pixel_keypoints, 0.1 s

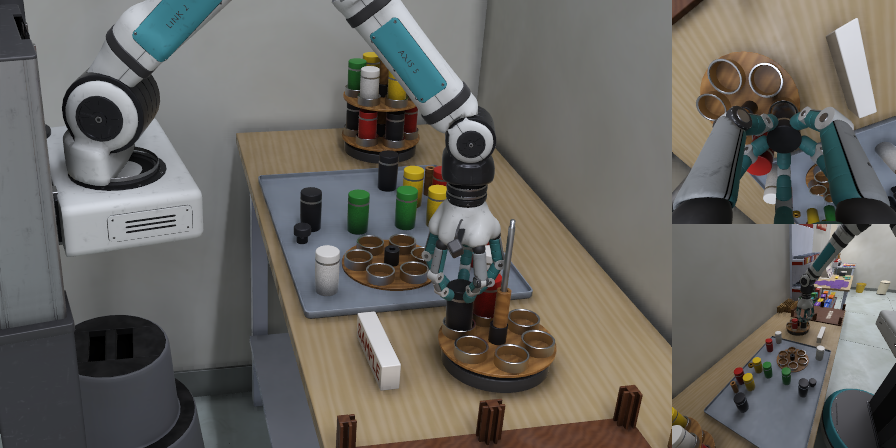R 193 96 1462, 1 89 45, -36 -42 83, 35, tips 0 -25 146, 24 -8 145, 15 21 145, -15 21 145, -24 -8 145. Base. Camera 873, 3 -89 -46

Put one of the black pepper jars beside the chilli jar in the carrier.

R627492501629604505617586497t500504498i496501498m497496498r503496498l504501498 B500500500
